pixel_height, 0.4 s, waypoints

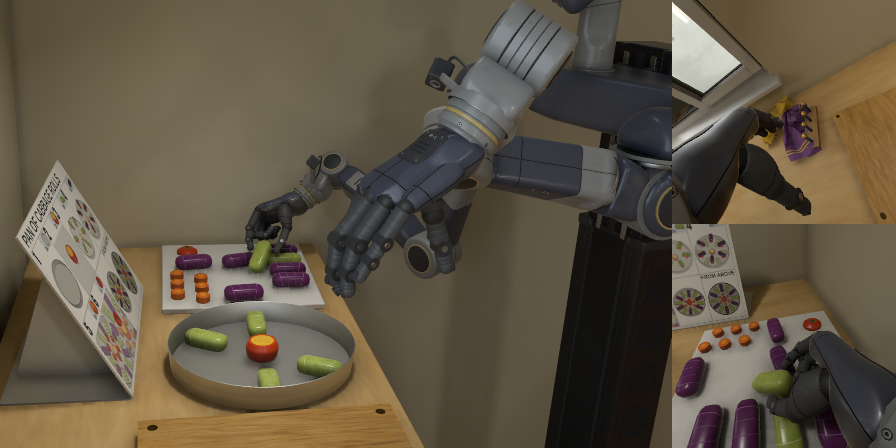R -119 617 1643, -16 74 -66, -97 0 23, 26, tips 15 18 125, 15 75 126, 6 44 75, -10 40 65, -22 39 59. L 69 289 724, 0 100 0, 91 0 42, 96, tips 15 12 123, 21 -106 124, 4 -106 125, -13 -107 122, -28 -104 102. Base. Camera 675, 2 32 95, 100 -5 0

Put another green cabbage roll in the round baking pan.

R262246056499500500495t500505500i500494499m500500500r500500501l500500500 L392268387 B500500500
